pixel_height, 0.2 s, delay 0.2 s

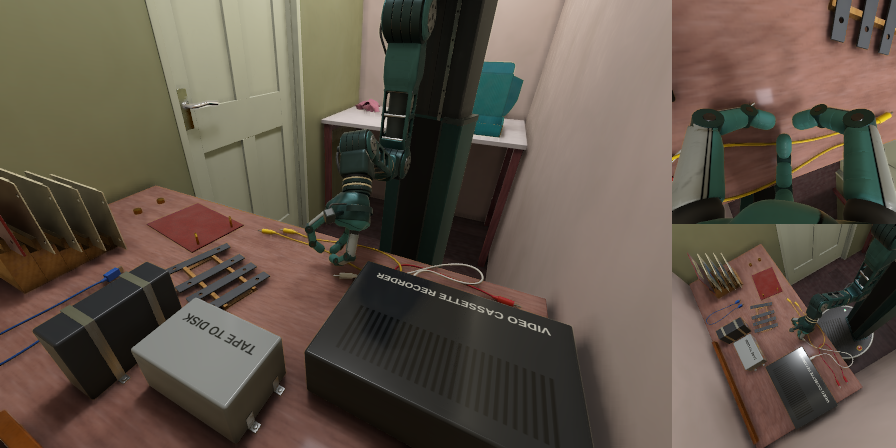R -15 406 534, -40 91 -10, -44 -10 89, 23, tips 0 -20 136, 17 10 137, -17 10 137. Base. Camera 438, 0 52 85, 100 -1 0

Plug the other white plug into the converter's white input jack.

R346262039504482511501t500500500i500500500m500500500 B500500500
